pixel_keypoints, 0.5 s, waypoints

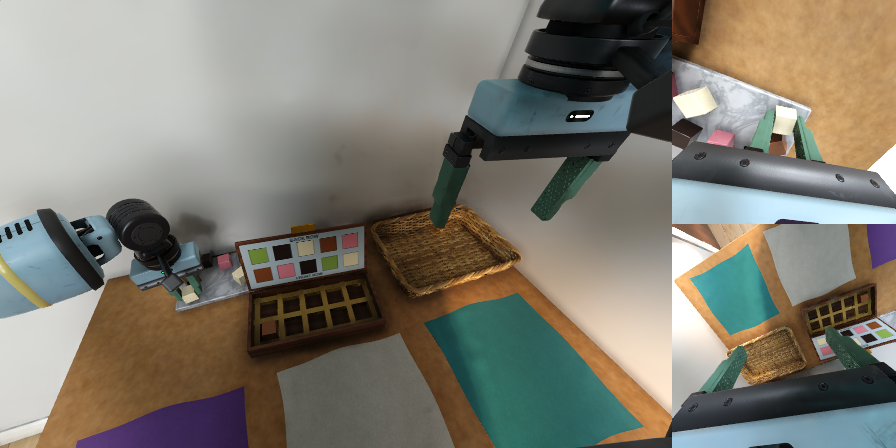R 170 -15 262, 0 73 68, -100 7 -7, 110. L -333 153 552, -1 73 68, -89 30 -34, 28. Base. Head -6 43. Camera 526, 0 -73 -68

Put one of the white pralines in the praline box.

R726293499 L319543401336603419358593414 B500500500 E499500
